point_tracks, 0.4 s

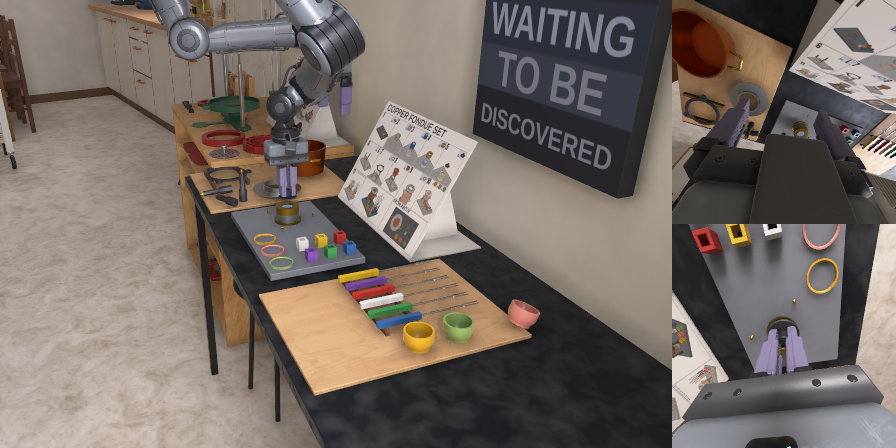R -117 -82 1444, -1 91 41, -93 15 -35, 13. L -6 -315 1604, -1 91 41, 56 34 -75, 94. Base. Camera 633, 1 -91 -41
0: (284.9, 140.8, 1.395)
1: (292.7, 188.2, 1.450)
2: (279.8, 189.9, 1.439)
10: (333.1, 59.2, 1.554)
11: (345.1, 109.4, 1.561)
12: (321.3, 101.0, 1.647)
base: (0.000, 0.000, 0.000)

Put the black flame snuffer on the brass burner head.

0: (284.5, 146.7, 1.437)
1: (291.1, 192.6, 1.491)
2: (280.6, 194.1, 1.482)
10: (333.1, 59.2, 1.554)
11: (345.1, 109.4, 1.561)
12: (321.3, 101.1, 1.647)
